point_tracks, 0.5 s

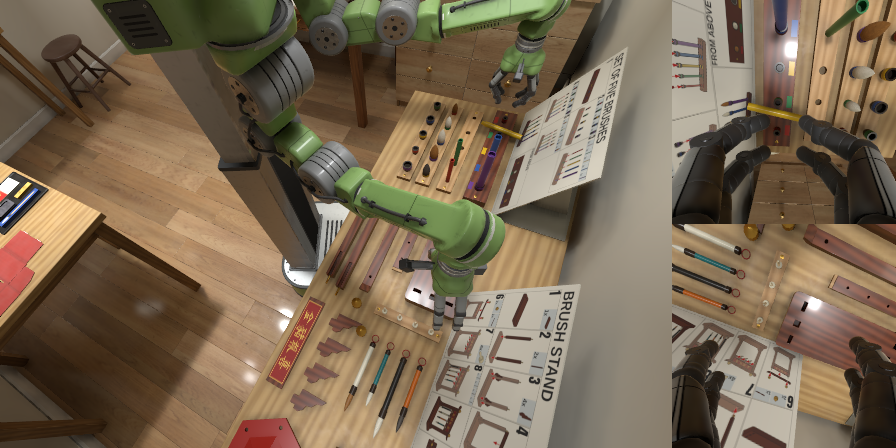R 219 132 683, 15 47 87, 7 -88 47, 126, tips 18 -74 147, 18 74 147, -18 74 147, -18 -74 147. L 473 -348 916, 15 47 87, -89 -31 32, 28, tips 18 22 147, 18 -22 146, -18 -22 146, -18 21 146. Base. Camera 866, -15 -47 -87
0: (451.6, 266.5, 0.579)
1: (445.6, 324.3, 0.649)
2: (439.6, 254.5, 0.717)
3: (0.018, -0.074, 0.147)
4: (0.018, 0.074, 0.147)
5: (-0.018, 0.074, 0.147)
6: (-0.018, -0.074, 0.147)
10: (523.0, 55.8, 0.812)
11: (498.8, 93.9, 0.924)
12: (517.2, 97.3, 0.908)
13: (0.018, 0.022, 0.147)
14: (0.018, -0.022, 0.146)
15: (-0.018, -0.022, 0.146)
16: (-0.018, 0.021, 0.146)
base: (0.000, 0.000, 0.000)

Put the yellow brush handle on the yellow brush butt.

0: (451.5, 266.5, 0.579)
1: (445.6, 324.4, 0.649)
2: (439.6, 254.6, 0.717)
10: (517.6, 50.2, 0.824)
11: (495.2, 92.6, 0.928)
12: (511.5, 87.6, 0.928)
16: (-0.018, 0.021, 0.147)
